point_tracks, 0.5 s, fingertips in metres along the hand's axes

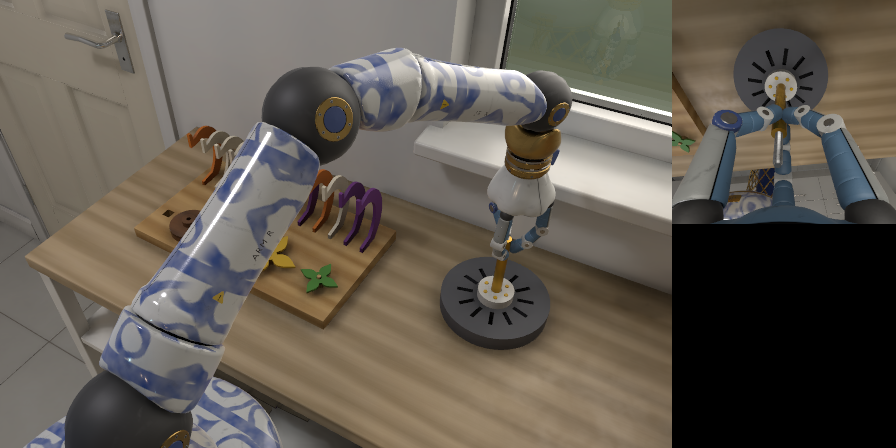R 265 31 940, 4 73 68, 37 62 -69, 7, tips 0 -10 144, 4 4 145, -17 8 147. Base. Camera 816, -2 -73 -68
0: (522.0, 182.2, 0.859)
1: (504.3, 237.9, 0.950)
2: (514.2, 249.2, 0.931)
3 thumb: (0.000, -0.010, 0.144)
4 index: (0.004, 0.004, 0.145)
5 middle: (-0.017, 0.008, 0.147)
base: (0.000, 0.000, 0.000)

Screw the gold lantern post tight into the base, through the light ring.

0: (521.4, 181.1, 0.860)
1: (507.5, 237.8, 0.949)
2: (509.3, 247.1, 0.934)
3 thumb: (0.001, 0.005, 0.135)
4 index: (-0.015, -0.009, 0.129)
5 middle: (0.012, -0.007, 0.128)
